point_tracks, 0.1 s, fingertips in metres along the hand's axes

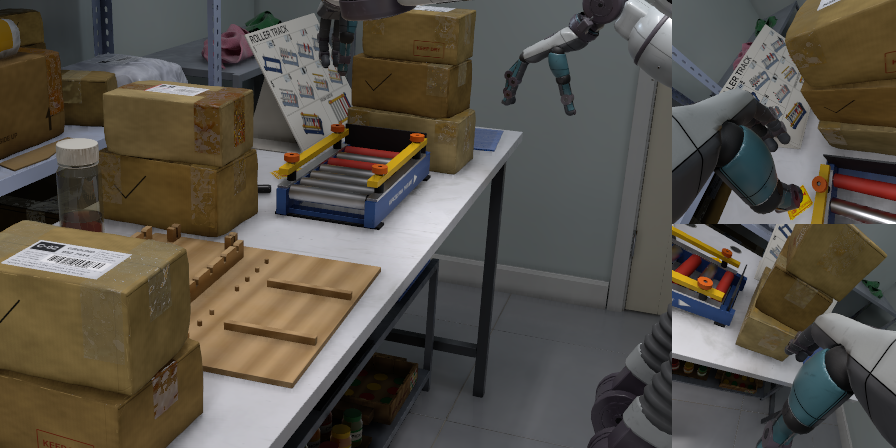R 434 -260 2068, -3 94 34, -80 -23 55, 119, tips 21 -14 152, 30 130 154, 6 130 155. L 2 -337 2011, -3 94 35, 28 34 -90, 61, tips 21 -17 153, 33 -99 155, 9 -98 154. Base. Camera 617, 3 -94 -34
0: (543.7, 45.2, 2.027)
1: (568.2, 106.6, 2.030)
2: (508.6, 96.3, 2.107)
3 thumb: (0.021, -0.014, 0.152)
4 index: (0.030, 0.130, 0.154)
5 middle: (0.006, 0.130, 0.155)
10: (337.9, 2.4, 1.970)
11: (341.5, 64.9, 1.975)
12: (330.7, 57.4, 2.048)
13 thumb: (0.021, -0.017, 0.153)
14 index: (0.033, -0.099, 0.155)
15 middle: (0.009, -0.098, 0.154)
base: (0.000, 0.000, 0.000)

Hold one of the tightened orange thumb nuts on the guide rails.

done
